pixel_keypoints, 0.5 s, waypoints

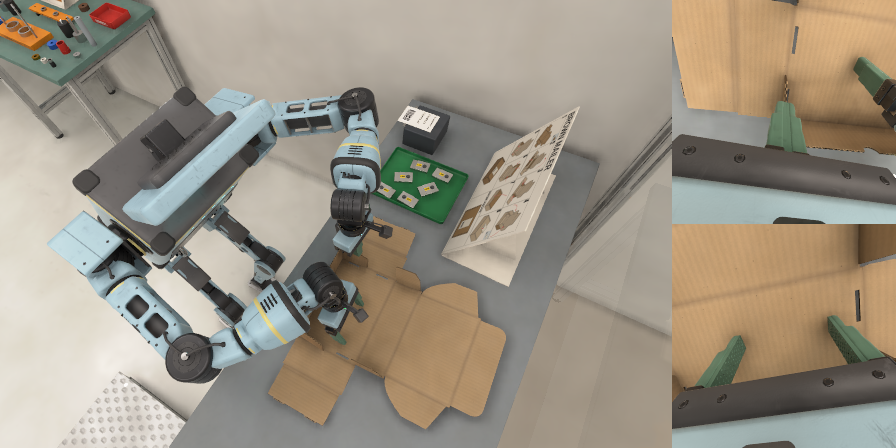R 37 250 1047, 32 58 75, -43 79 -43, 100. L 57 71 1076, 14 54 83, -55 74 -39, 0. Base. Camera 1864, -7 -51 -86

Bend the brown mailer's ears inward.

R490637443517632451495703448 L517505506518547504524535506 B500500500
